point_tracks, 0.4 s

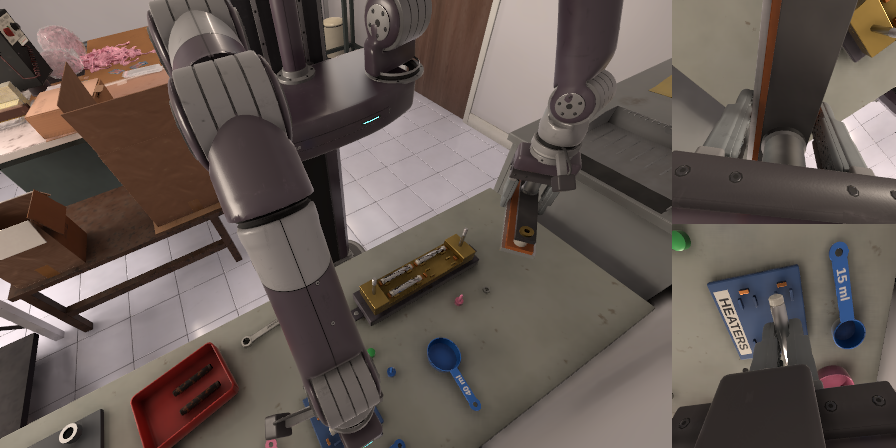R 24 302 470, 8 65 76, 47 64 -60, 11. L 380 -44 613, 9 64 76, -91 -26 33, 56. Base. Camera 1436, -9 -65 -76
0: (345.9, 400.9, 0.379)
1: (345.2, 406.5, 0.479)
2: (355.2, 427.2, 0.460)
10: (548.4, 153.2, 0.522)
11: (501.6, 197.0, 0.626)
12: (543.0, 205.9, 0.601)
base: (0.000, 0.000, 0.000)

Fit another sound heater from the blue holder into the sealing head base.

0: (383.6, 327.1, 0.378)
1: (377.1, 350.6, 0.476)
2: (384.3, 362.4, 0.464)
10: (549.3, 151.1, 0.519)
11: (505.0, 196.1, 0.621)
12: (540.9, 203.7, 0.600)
